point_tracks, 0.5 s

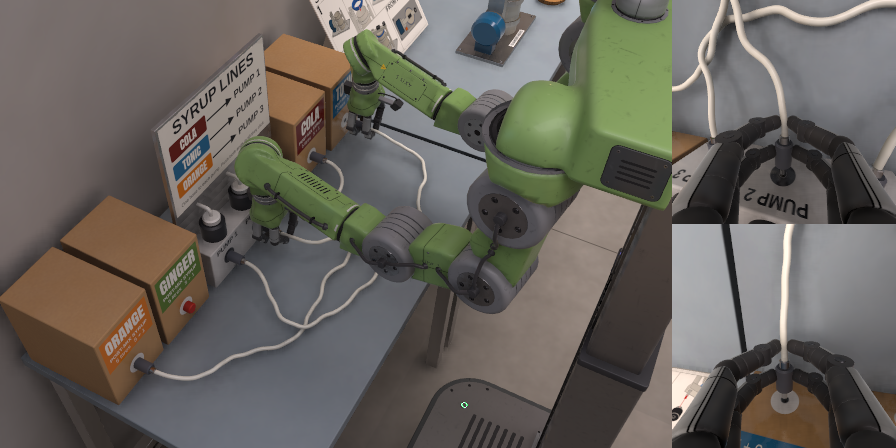R 75 -233 1769, 6 51 86, -46 78 -43, 3, tips 19 -9 147, 18 11 147, -18 15 144, -18 -15 144. L -117 16 1537, 8 50 86, -46 79 -41, 4, tips 19 9 147, 18 -10 147, -18 -15 144, -18 15 145. Base. Camera 1198, 0 -68 -74
0: (364.9, 92.7, 1.666)
1: (368.3, 122.1, 1.774)
2: (364.0, 129.2, 1.764)
3: (0.019, -0.009, 0.147)
4: (0.018, 0.011, 0.147)
5: (-0.018, 0.015, 0.144)
6: (-0.018, -0.015, 0.144)
10: (269.7, 200.1, 1.434)
11: (276.0, 235.0, 1.532)
12: (281.6, 226.0, 1.542)
13: (0.019, 0.009, 0.147)
14: (0.018, -0.010, 0.147)
15: (-0.018, -0.015, 0.144)
16: (-0.018, 0.015, 0.145)
base: (0.000, 0.000, 0.000)

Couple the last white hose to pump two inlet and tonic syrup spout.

0: (359.0, 90.6, 1.671)
1: (362.3, 120.6, 1.778)
2: (358.6, 126.6, 1.770)
3: (0.019, 0.024, 0.125)
4: (0.018, -0.033, 0.114)
5: (-0.018, -0.022, 0.121)
6: (-0.018, 0.022, 0.121)
10: (263.0, 197.7, 1.438)
11: (270.1, 232.0, 1.537)
12: (274.8, 224.4, 1.546)
13: (0.018, -0.024, 0.125)
14: (0.018, 0.035, 0.113)
15: (-0.018, 0.022, 0.121)
16: (-0.018, -0.023, 0.120)
